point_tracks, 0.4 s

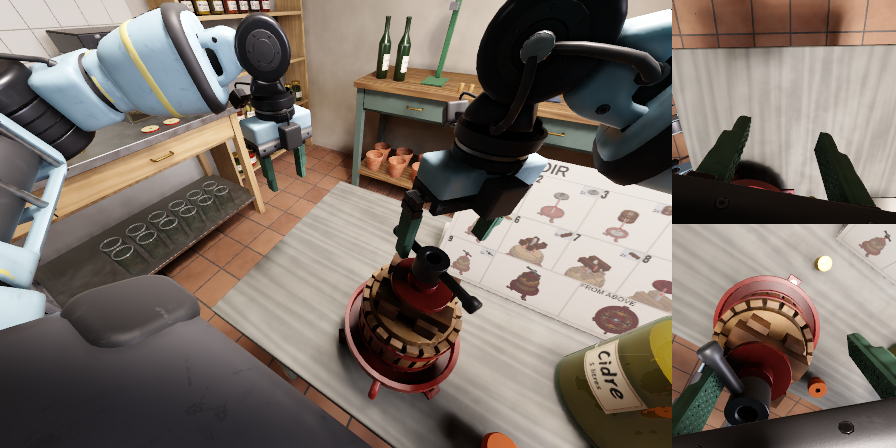R 146 20 303, 0 71 70, 97 -18 18, 110. L -99 -94 453, 0 70 71, 70 -50 50, 59. Base. Head 30 45. Camera 484, 0 -71 -71
0: (483.7, 155.6, 0.219)
1: (398.9, 247.1, 0.292)
2: (483.6, 228.6, 0.315)
10: (274.8, 114.1, 0.368)
11: (301.3, 168.8, 0.473)
12: (269.5, 184.5, 0.434)
base: (0.000, 0.000, 0.000)
head: (0.525, 0.786)

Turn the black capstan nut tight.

0: (561.6, 166.5, 0.209)
1: (453.1, 258.2, 0.282)
2: (536.7, 238.3, 0.305)
10: (275.1, 114.1, 0.368)
11: (301.6, 168.8, 0.473)
12: (269.7, 184.5, 0.434)
